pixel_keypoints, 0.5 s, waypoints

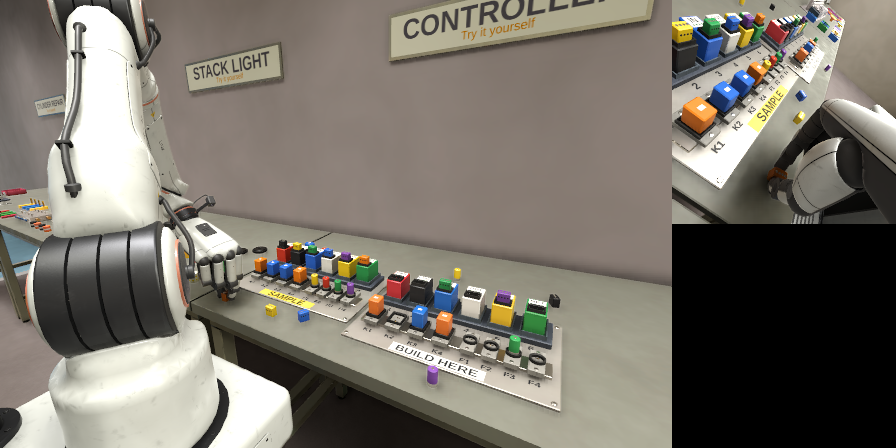R -271 168 820, 5 96 28, 87 10 -48, 0, tips 21 49 176, 24 79 178, 9 62 99, -14 57 88, -30 57 79. Base. Camera 1150, -4 -96 -28

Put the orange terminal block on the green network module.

R405500454408571454415573457t503516495i502484494m500500492r500502492l500502494 B500500500
